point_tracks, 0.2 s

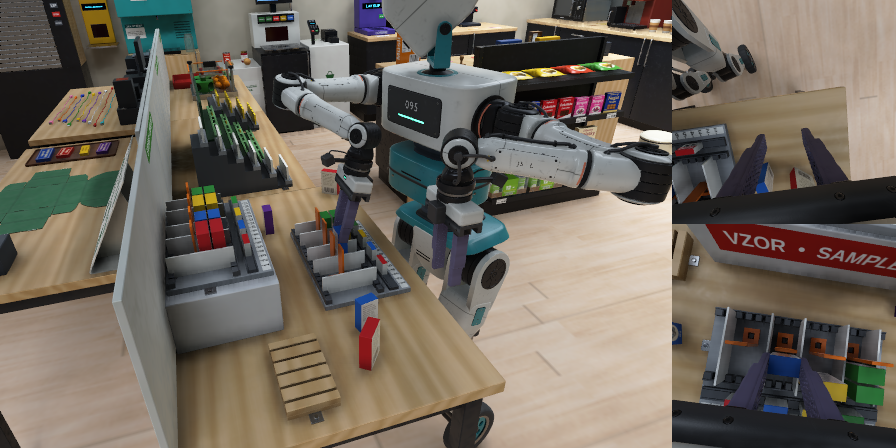R 11 23 1184, -22 89 40, -31 -46 84, 43. L 223 95 936, 2 88 48, 31 45 -84, 54. Base. Camera 706, -3 -87 -49
0: (350.1, 189.1, 1.136)
1: (343.2, 238.0, 1.158)
2: (335.5, 226.4, 1.210)
10: (450.8, 217.4, 0.878)
11: (454.7, 279.8, 0.905)
12: (436.1, 260.3, 0.966)
base: (0.000, 0.000, 0.000)

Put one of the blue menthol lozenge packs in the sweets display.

0: (350.2, 195.7, 1.144)
1: (343.2, 243.9, 1.167)
2: (335.8, 232.6, 1.218)
10: (450.8, 217.4, 0.878)
11: (454.7, 279.8, 0.905)
12: (436.1, 260.3, 0.967)
